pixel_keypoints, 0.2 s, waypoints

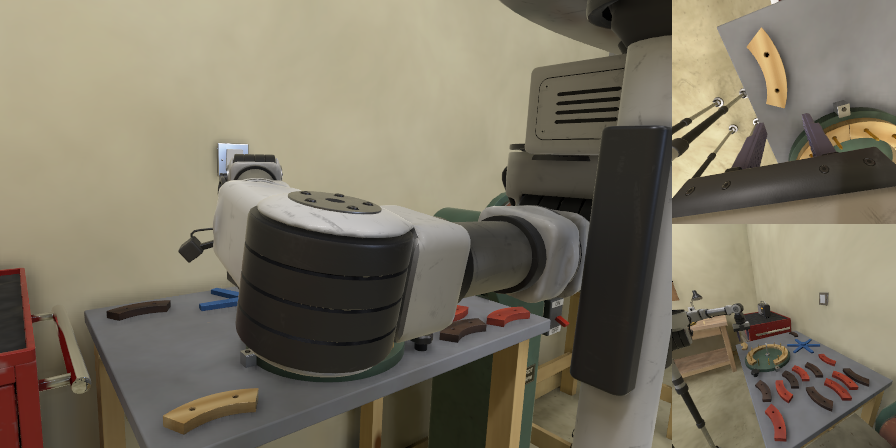R -112 160 627, -2 99 16, -53 -15 84, 50. Base. Camera 351, 3 -99 -15

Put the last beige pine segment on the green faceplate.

R388575466396718462383687469 B500500500
